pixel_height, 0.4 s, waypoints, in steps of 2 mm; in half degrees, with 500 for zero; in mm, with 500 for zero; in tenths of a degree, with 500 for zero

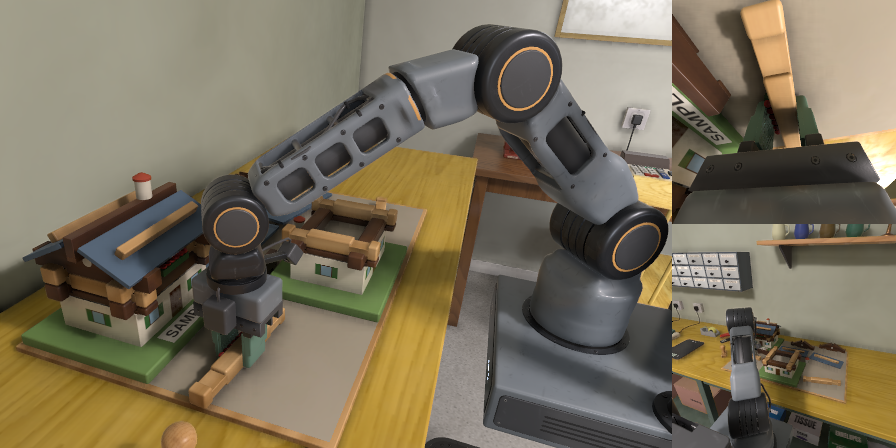R -100 412 471, 0 100 0, 92 0 -40, 30. Base. Camera 1289, 2 44 90, 100 -6 0

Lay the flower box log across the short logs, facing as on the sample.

R247302468500455500470
